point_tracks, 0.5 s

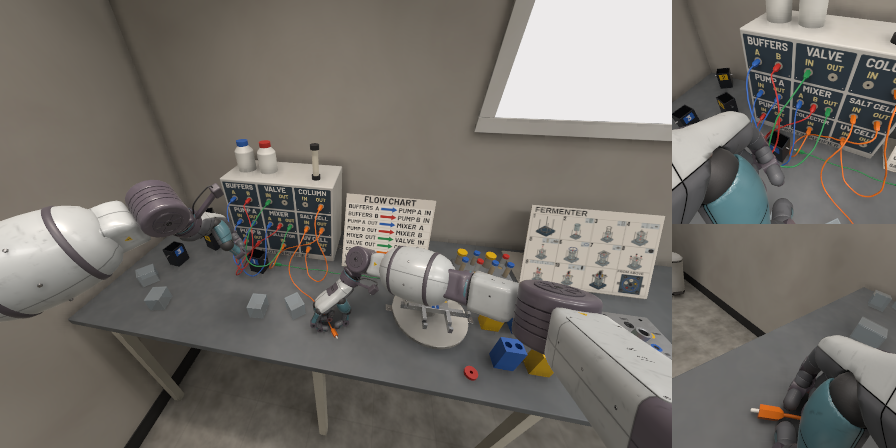R -14 340 801, 6 93 37, -98 13 -17, 6, tips 25 39 133, 26 77 135, 8 54 93. L -254 74 676, 50 69 52, 44 31 -84, 6, tips 24 -39 133, 26 -78 135, 8 -54 92. Base. Camera 1537, 0 -82 -58
0: (328.4, 297.4, 0.756)
1: (334.7, 326.8, 0.803)
2: (326.9, 328.4, 0.798)
3: (0.025, 0.039, 0.133)
4: (0.026, 0.077, 0.135)
5: (0.008, 0.054, 0.093)
10: (208.4, 219.6, 0.613)
11: (242.8, 252.1, 0.665)
12: (241.6, 248.2, 0.687)
13: (0.024, -0.039, 0.133)
14: (0.026, -0.078, 0.135)
15: (0.008, -0.054, 0.092)
base: (0.000, 0.000, 0.000)

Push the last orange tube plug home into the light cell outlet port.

0: (328.3, 298.4, 0.759)
1: (333.8, 327.8, 0.805)
2: (327.8, 329.0, 0.801)
3: (0.024, 0.044, 0.133)
4: (0.027, 0.069, 0.136)
10: (208.5, 219.5, 0.614)
11: (242.8, 252.0, 0.665)
12: (241.6, 248.1, 0.688)
15: (0.009, -0.054, 0.092)
